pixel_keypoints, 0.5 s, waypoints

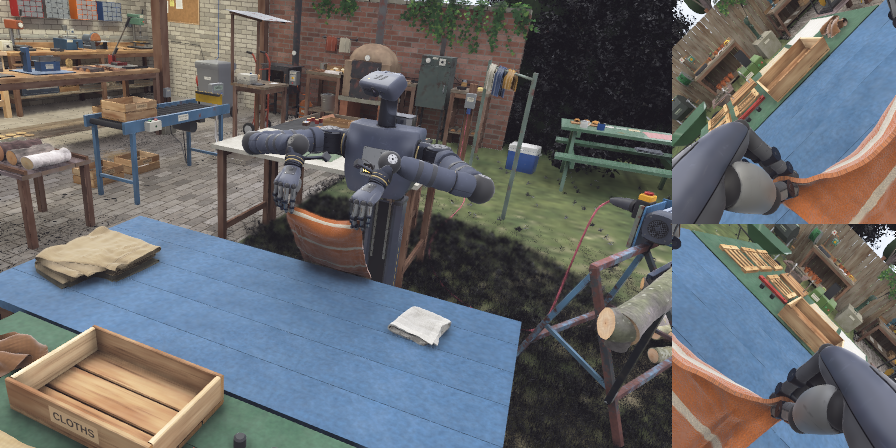R -147 -50 1585, -11 97 24, -14 22 -97, 0, tips 15 43 125, 22 53 126, 4 49 127, -12 47 121, -28 49 109. L 59 1 1511, -18 95 26, 59 -11 80, 0, tips 15 -40 125, 21 -51 126, 6 -51 126, -12 -47 122, -28 -49 109. Base. Camera 1621, 9 -92 -38

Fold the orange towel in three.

R450439486446495482445496481t506543473i497474487m502485491l500500500 L521464483513521480509521480t507455474i497526487m499514492l501500501 B500500500
